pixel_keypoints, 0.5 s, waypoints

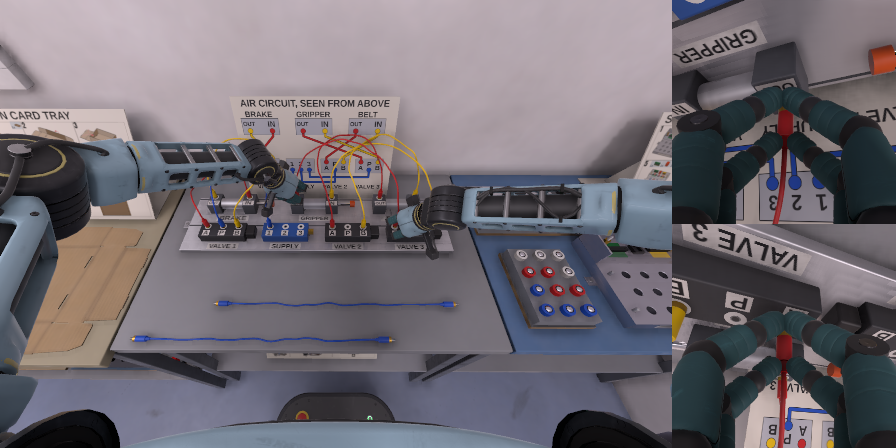R 167 5 685, -14 15 98, -94 29 -18, 0, tips 19 -6 131, 19 7 131, -19 9 131, -19 -9 131. L -118 -82 737, 18 18 97, -94 -26 22, 0, tips 19 5 131, 19 -7 131, -19 -8 132, -19 10 131. Base. Head 0 53. Camera 624, 0 -60 -80

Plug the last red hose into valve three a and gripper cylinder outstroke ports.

R582494518565504515559507515t500503499i500496498m500494498r500506498 L441438518455459515461461515t500497499i500505498m500507497r500493498 B500500500 E501500
